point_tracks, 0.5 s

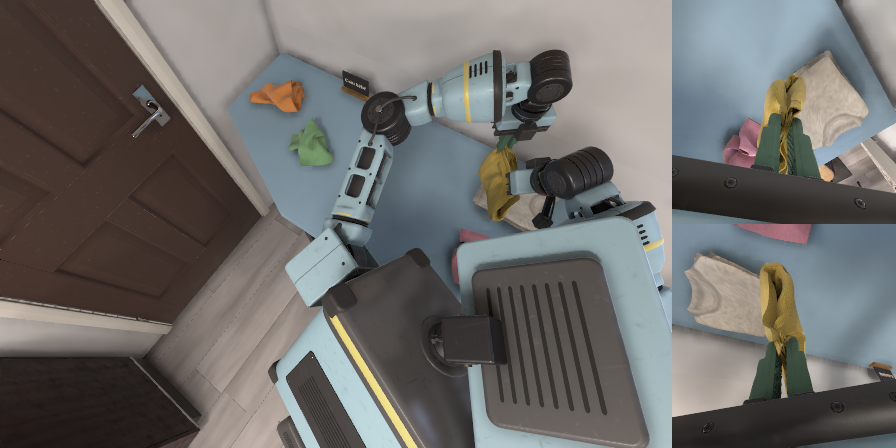R 418 -88 737, 8 -2 100, -99 7 8, 7. L 414 -193 780, 11 37 92, 99 -8 -8, 9. Base. Camera 1746, -10 -38 -92
0: (545.3, 178.7, 0.617)
1: (521.6, 184.5, 0.736)
2: (509.4, 185.5, 0.738)
10: (525.8, 110.1, 0.669)
11: (509.9, 143.5, 0.778)
12: (497.8, 144.7, 0.781)
base: (0.000, 0.000, 0.000)

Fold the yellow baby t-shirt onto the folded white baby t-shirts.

0: (546.1, 178.8, 0.617)
1: (522.2, 184.6, 0.735)
2: (510.2, 185.6, 0.738)
10: (526.3, 110.1, 0.668)
11: (510.1, 143.6, 0.778)
12: (498.5, 144.7, 0.781)
